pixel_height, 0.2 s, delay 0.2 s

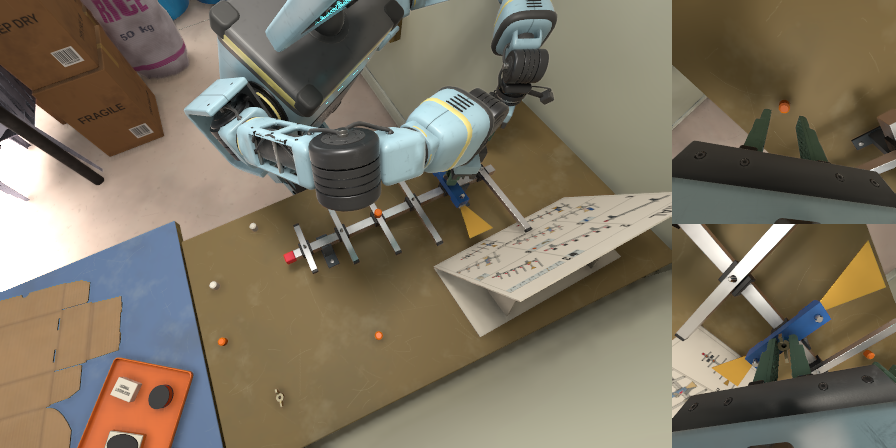R 227 652 414, 0 100 0, 4 0 100, 16. L 380 714 602, 0 100 0, -45 0 -89, 36. Base. Camera 779, -8 91 41, 100 9 0

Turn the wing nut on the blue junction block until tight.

R450176126500544500484 L489130064
